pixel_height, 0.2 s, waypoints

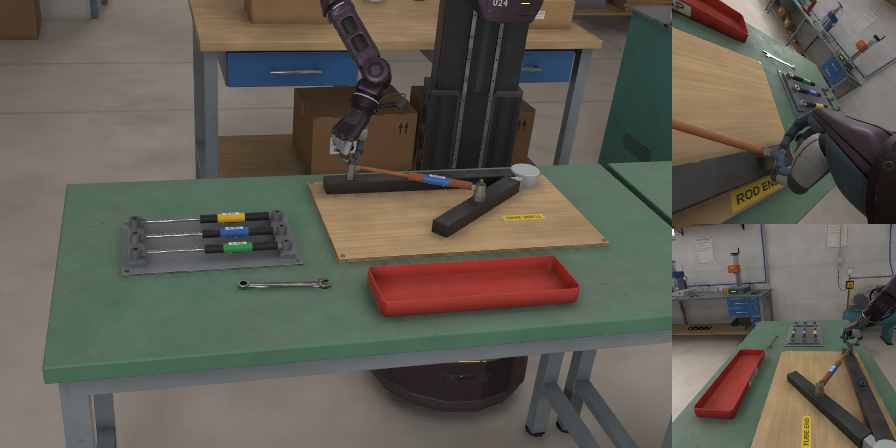R 82 774 1698, 0 100 0, -57 0 -82, 3, tips 14 28 90, 17 49 92, 5 37 53, -8 35 48, -18 34 43. Base. Camera 843, 3 48 88, 100 -6 0

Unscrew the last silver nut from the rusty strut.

R350162068500442500497t501507497i501492495m500500500r500500500l500501500 B500500500
